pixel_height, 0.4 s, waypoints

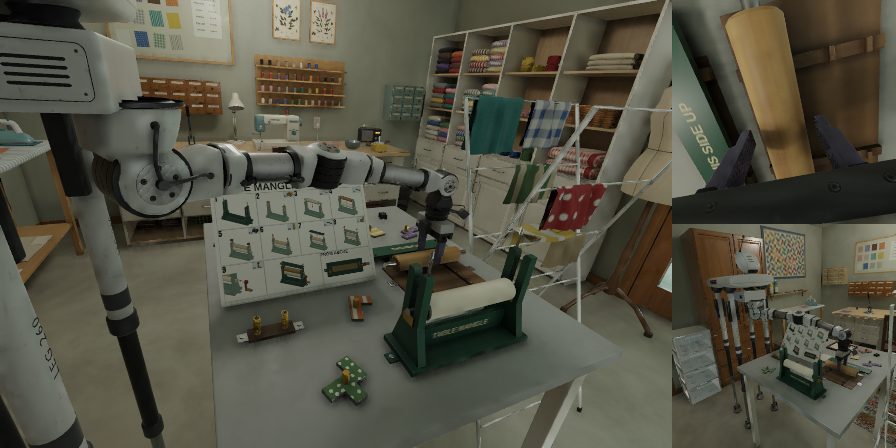R 307 449 856, 0 100 -1, 37 -1 -93, 68. Base. Camera 500, 2 39 92, 100 -6 0

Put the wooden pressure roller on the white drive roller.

R427258033500500500500 B500500500
